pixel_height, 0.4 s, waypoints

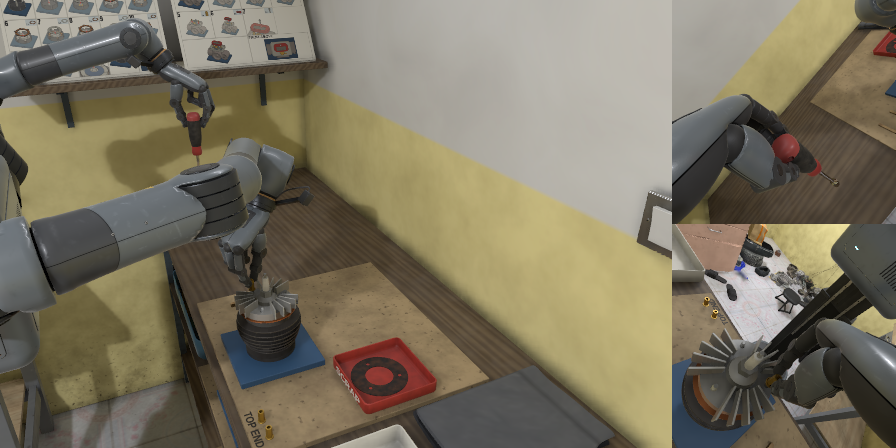R -179 561 940, 1 100 -1, -64 0 -77, 0, tips 17 36 124, 24 57 125, 6 45 64, -13 42 58. L -342 340 1294, 0 100 0, -99 0 -12, 20, tips 16 -28 124, 25 -67 125, 6 -60 123, -14 -43 57. Base. Camera 738, -1 43 90, 100 2 0

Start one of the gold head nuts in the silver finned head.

R249280167501500501500t502507498i499493498m500500500r500499501 L193120398500500500485t503486496i499513496m499502499r500500500 B500500500
